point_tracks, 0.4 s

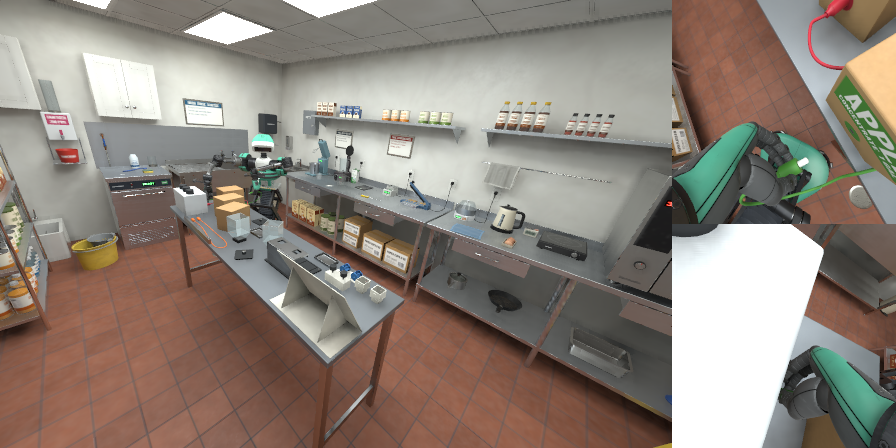R -1162 -205 2206, 11 99 2, -55 5 84, 0, tips 12 45 122, 25 55 125, 6 50 125, -10 43 56, -22 42 51. L -834 -309 2422, -57 57 59, -58 -79 20, 16, tips 15 -30 124, 23 -60 125, 5 -60 126, -11 -43 56, -22 -42 51. Base. Camera 1679, 9 -92 -38
0: (204.5, 187.0, 2.204)
1: (206.3, 200.1, 2.197)
2: (206.0, 200.4, 2.214)
3: (0.012, 0.045, 0.122)
4: (0.025, 0.055, 0.125)
5: (0.006, 0.050, 0.125)
6: (-0.010, 0.043, 0.056)
7: (-0.022, 0.042, 0.051)
10: (255.3, 183.6, 2.351)
11: (249.8, 190.4, 2.425)
12: (251.7, 193.1, 2.418)
13: (0.015, -0.030, 0.124)
14: (0.023, -0.060, 0.125)
15: (0.005, -0.060, 0.126)
16: (-0.011, -0.043, 0.056)
17: (-0.022, -0.042, 0.051)
base: (0.000, 0.000, 0.000)

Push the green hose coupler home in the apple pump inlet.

0: (205.1, 187.0, 2.208)
1: (206.7, 200.1, 2.200)
2: (206.4, 200.4, 2.217)
3: (0.020, 0.075, 0.104)
4: (0.019, 0.035, 0.116)
5: (0.004, 0.031, 0.113)
10: (255.0, 183.8, 2.348)
11: (249.9, 191.1, 2.422)
12: (251.0, 192.7, 2.417)
13: (0.017, -0.056, 0.113)
14: (0.022, -0.047, 0.121)
15: (0.005, -0.047, 0.119)
